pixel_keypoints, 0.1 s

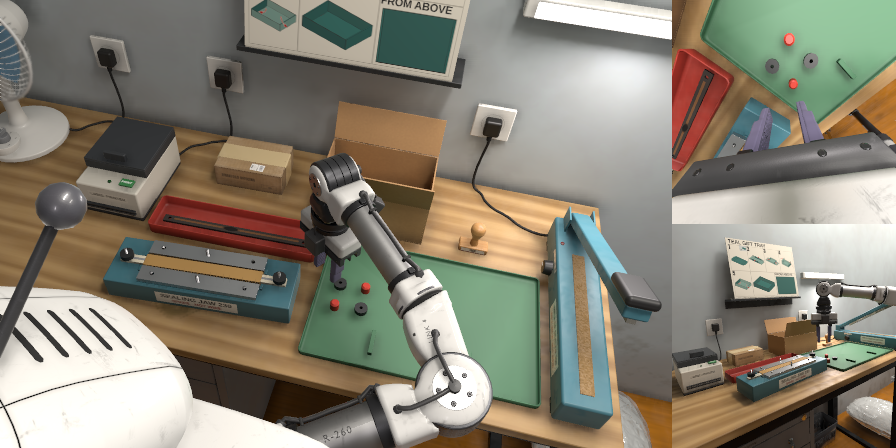R -15 79 1048, -6 67 74, 64 59 -49, 35. Base. Camera 945, 5 -67 -74

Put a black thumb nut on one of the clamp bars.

R520523514503575510526598516 B500500500
